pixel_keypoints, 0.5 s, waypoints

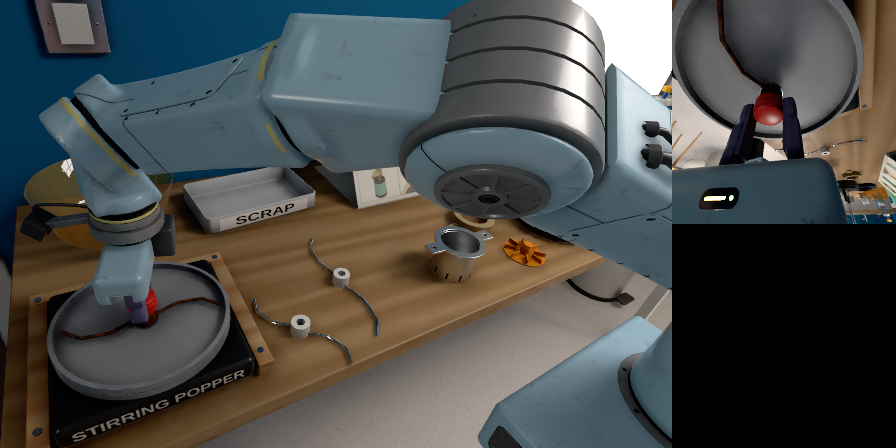R -226 76 477, -11 81 57, -24 -58 78, 31. Camera 440, 11 -82 -57

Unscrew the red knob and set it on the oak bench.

R270477472301610517284605436
